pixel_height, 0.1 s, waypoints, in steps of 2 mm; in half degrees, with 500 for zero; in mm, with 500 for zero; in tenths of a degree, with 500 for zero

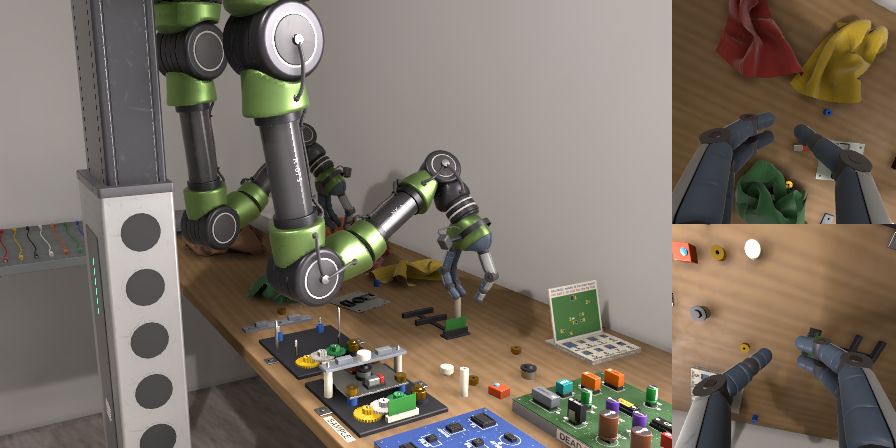R 248 417 1219, 1 100 -2, -74 2 68, 26, tips 0 -22 146, 12 21 147, -12 21 147. L 4 380 1677, 22 96 17, 70 -3 -71, 20, tips 0 20 146, 12 -18 147, -12 -18 147. Base. Camera 1330, 0 22 98, 100 2 0

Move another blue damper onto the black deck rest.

R490287457498493498500t500500500i500500500m500500500 L339223475500500500499t500500500i500500500m500500500 B500500500
